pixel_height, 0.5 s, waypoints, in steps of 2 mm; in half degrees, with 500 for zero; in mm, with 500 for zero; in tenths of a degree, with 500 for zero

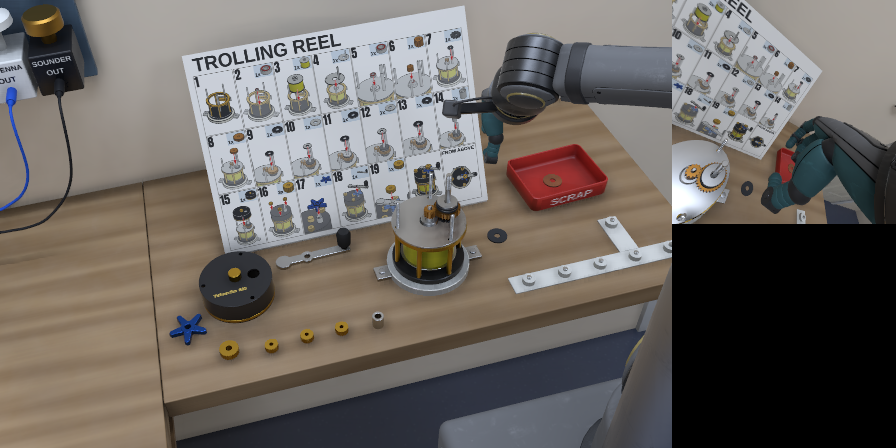R 162 645 784, -9 100 1, 10 0 100, 25, tips 13 13 90, 13 65 91, 5 37 62. Base. Camera 1658, -4 70 71, 100 6 0

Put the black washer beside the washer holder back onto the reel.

R508156488500463500501t500500500i500500500m500500500 B500500500
